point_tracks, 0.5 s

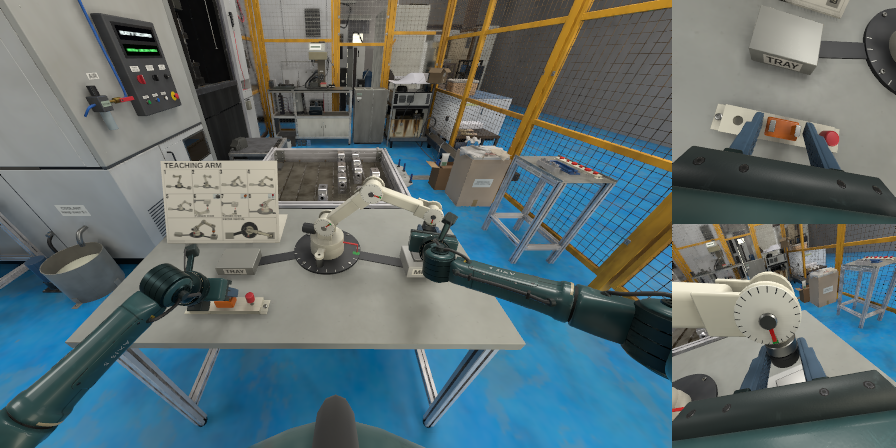R 273 18 683, 25 -33 91, 97 14 -22, 37. L -302 183 610, 1 35 94, 100 -1 -1, 56. Base. Head 0 36. Camera 570, 0 -81 -59
0: (432.0, 246.1, 0.574)
1: (416.9, 227.6, 0.689)
2: (437.0, 230.4, 0.677)
10: (194.8, 288.1, 0.498)
11: (235.2, 292.1, 0.610)
12: (206.8, 292.2, 0.611)
base: (0.000, 0.000, 0.000)
head: (-0.002, 0.628)

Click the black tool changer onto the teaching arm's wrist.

0: (431.7, 246.4, 0.574)
1: (414.4, 227.1, 0.691)
2: (439.9, 230.8, 0.674)
10: (194.5, 288.3, 0.498)
11: (227.5, 292.2, 0.610)
12: (214.1, 292.3, 0.610)
